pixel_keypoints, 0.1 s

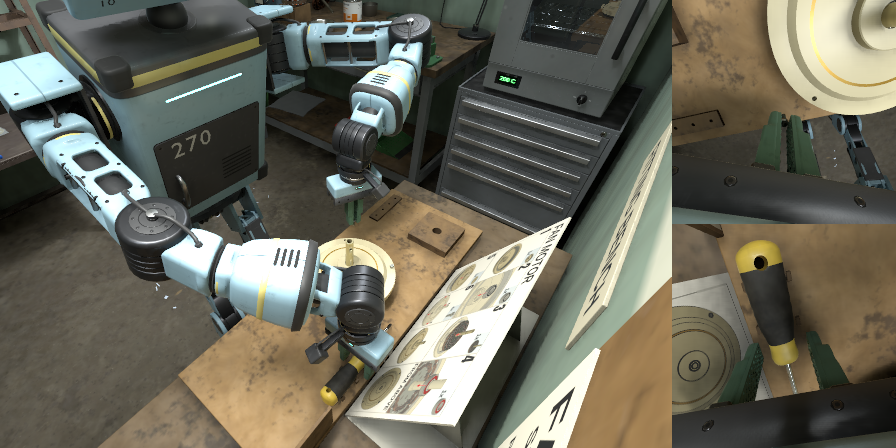R 39 257 681, 1 72 69, -76 -44 48, 46. L 41 -15 859, 2 72 70, -92 29 -28, 8. Base. Camera 694, -2 -72 -69

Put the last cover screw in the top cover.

R522654501 L508436474504501479513497475 B500500500
